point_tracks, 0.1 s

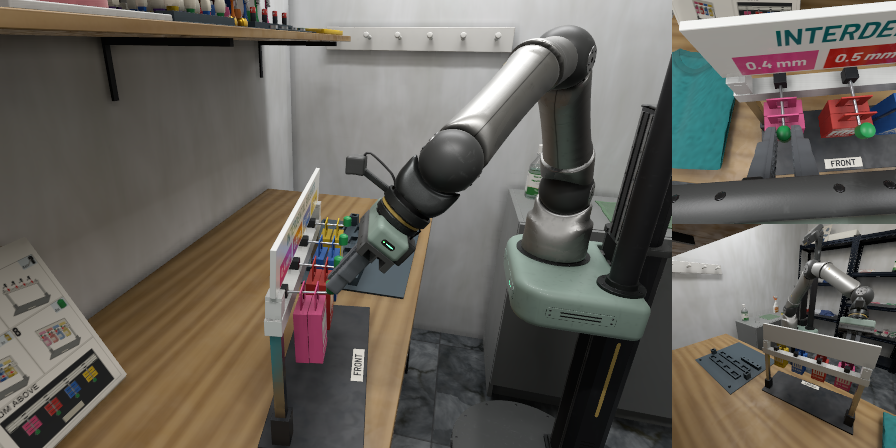R 2 78 615, -62 70 36, 10 -38 92, 14. Base. Camera 573, 1 -92 -38
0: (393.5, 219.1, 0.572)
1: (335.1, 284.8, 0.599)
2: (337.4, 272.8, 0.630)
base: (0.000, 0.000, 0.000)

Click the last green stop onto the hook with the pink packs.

0: (402.3, 229.7, 0.577)
1: (337.7, 292.4, 0.595)
2: (340.8, 275.1, 0.640)
